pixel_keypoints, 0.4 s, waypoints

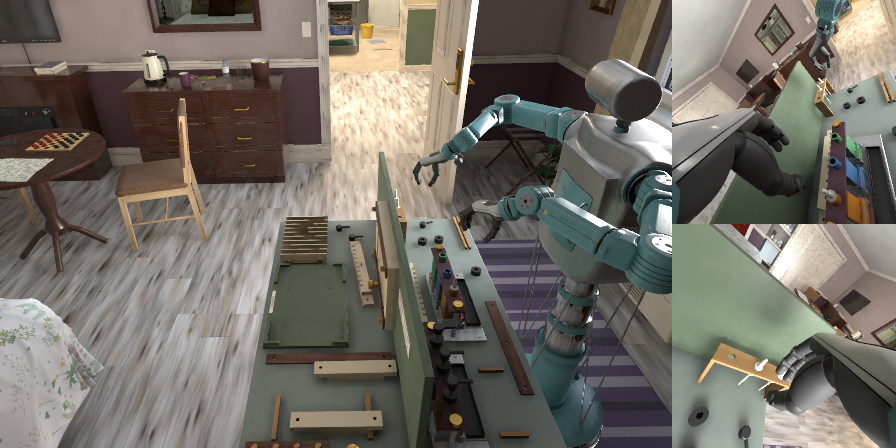R 340 -160 1754, -8 83 56, -93 -27 26, 26, tips 15 26 124, 21 67 125, 4 67 125. L 392 22 1276, -12 74 66, 63 57 -52, 49, tips 15 -15 124, 21 -79 125, 4 -79 125. Base. Camera 1050, -2 -84 -54

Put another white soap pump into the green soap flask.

R575392507578437500566430512t500500500i500500500m500500500 L654461499648520501630502498t500500500i500500500m500500500
